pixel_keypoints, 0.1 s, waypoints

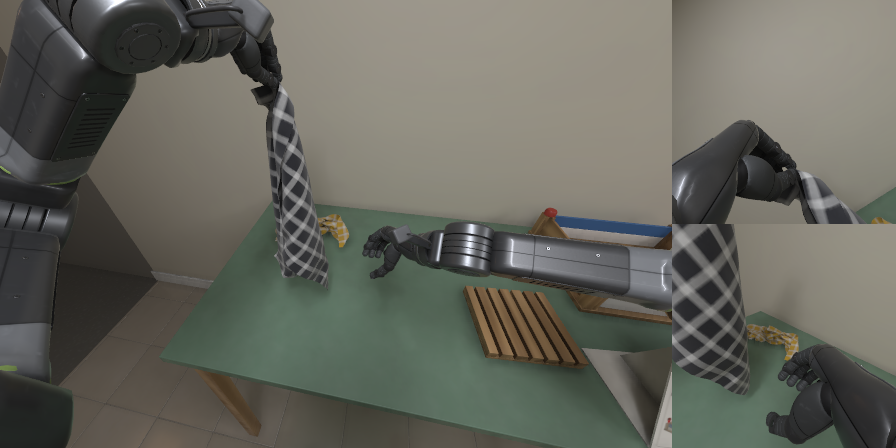R 80 87 552, -47 65 60, -11 -71 69, 43, tips 15 18 124, 21 76 126, 4 76 125, -12 76 121, -27 78 109. L -102 -230 385, 17 18 97, -21 97 -14, 0, tips 18 -42 124, 22 -53 126, 4 -44 125, -12 -47 121, -27 -48 109. Base. Head 12 38. Camera 636, 0 -79 -62

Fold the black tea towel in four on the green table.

R571506487535570493533539486t500500500i500499500m500499500r500501500l500500500 L399163512438291511441270512t498488495i498514495m500502499r500500500l500499500 B500500500 E503497
